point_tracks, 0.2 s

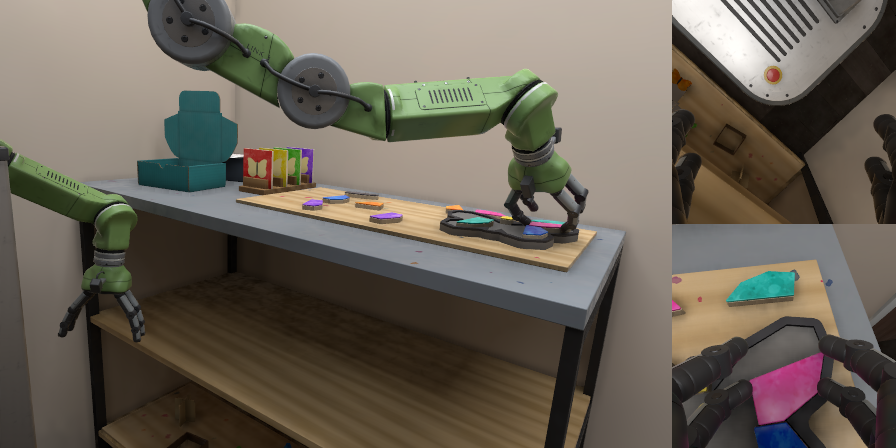R 384 -15 827, 44 64 62, 72 15 -67, 51, tips 18 -34 146, 18 34 147, -18 33 146, -18 -33 146. L -505 232 995, -14 98 11, -98 -12 -17, 126, tips 18 74 147, 18 -74 147, -18 -74 147, -18 74 147. Base. Camera 1058, 5 -97 -22
0: (536.4, 166.8, 0.752)
1: (527.9, 211.9, 0.851)
2: (568.7, 217.5, 0.803)
3: (0.018, -0.034, 0.146)
4: (0.018, 0.034, 0.147)
5: (-0.018, 0.033, 0.146)
6: (-0.018, -0.033, 0.146)
10: (107.0, 276.1, 0.982)
11: (66.2, 327.2, 0.982)
12: (137.8, 332.3, 1.008)
13: (0.018, 0.074, 0.147)
14: (0.018, -0.074, 0.147)
15: (-0.018, -0.074, 0.147)
16: (-0.018, 0.074, 0.147)
base: (0.000, 0.000, 0.000)

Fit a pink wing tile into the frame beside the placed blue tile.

0: (536.4, 167.2, 0.752)
1: (527.6, 212.2, 0.851)
2: (568.8, 218.0, 0.803)
3: (0.018, -0.034, 0.147)
5: (-0.018, 0.027, 0.146)
6: (-0.018, -0.027, 0.146)
10: (107.0, 276.1, 0.982)
11: (66.2, 327.2, 0.983)
12: (137.8, 332.3, 1.008)
